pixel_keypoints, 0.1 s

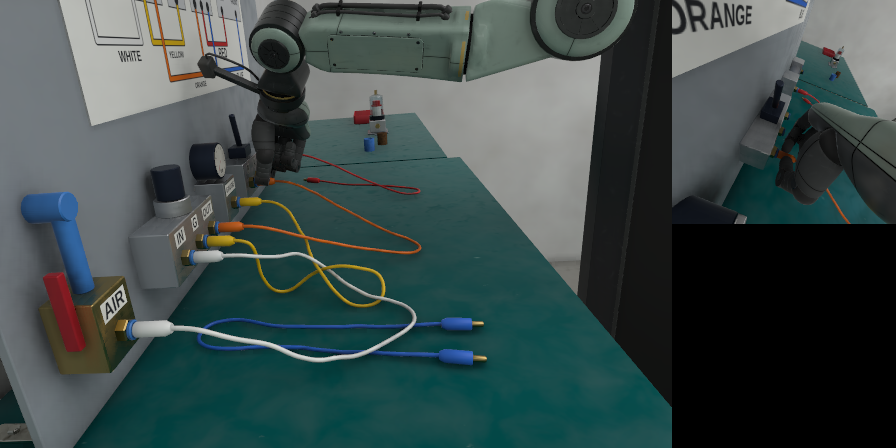R -120 -64 796, -21 93 31, 13 -28 95, 0, tips 19 45 128, 25 70 131, 8 54 76, -13 52 68. Base. Camera 280, -8 -94 -34

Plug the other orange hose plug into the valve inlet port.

R441323496427433496431429496t500498500i499502499m500500500r500500500 B500500500
